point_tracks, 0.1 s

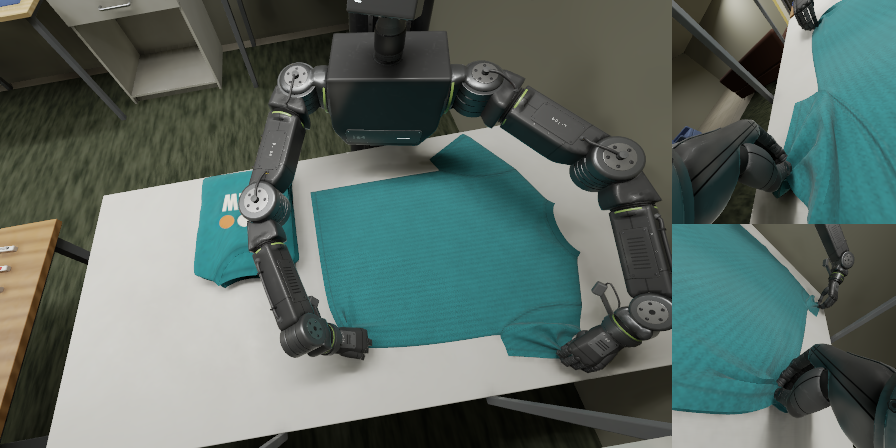R 46 286 752, 8 46 89, 100 -2 -8, 0, tips 13 38 101, 17 50 105, 4 51 105, -10 46 103, -23 47 92. L 529 288 705, 8 45 89, 79 -58 22, 0, tips 12 -41 100, 13 -53 105, 2 -49 104, -10 -46 102, -23 -49 92. Base. Camera 815, -8 -44 -89
0: (352.1, 331.9, 0.646)
1: (349.5, 338.7, 0.753)
2: (357.7, 338.8, 0.751)
3: (0.013, 0.038, 0.101)
4: (0.017, 0.050, 0.105)
5: (0.004, 0.051, 0.105)
6: (-0.010, 0.046, 0.103)
7: (-0.023, 0.047, 0.092)
10: (599.0, 342.0, 0.599)
11: (566.2, 344.5, 0.708)
12: (560.8, 350.3, 0.703)
13: (0.012, -0.041, 0.100)
14: (0.013, -0.053, 0.105)
15: (0.002, -0.049, 0.104)
16: (-0.010, -0.046, 0.102)
17: (-0.023, -0.049, 0.092)
base: (0.000, 0.000, 0.000)

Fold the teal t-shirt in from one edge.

0: (351.9, 328.2, 0.643)
1: (349.4, 337.2, 0.748)
2: (357.6, 337.2, 0.747)
3: (0.018, 0.067, 0.082)
4: (0.017, 0.030, 0.095)
5: (0.004, 0.041, 0.100)
6: (-0.010, 0.045, 0.103)
10: (601.9, 335.9, 0.588)
11: (569.5, 341.2, 0.694)
12: (563.9, 346.9, 0.690)
13: (0.018, -0.066, 0.083)
14: (0.017, -0.031, 0.096)
15: (0.003, -0.041, 0.100)
base: (0.000, 0.000, -0.001)
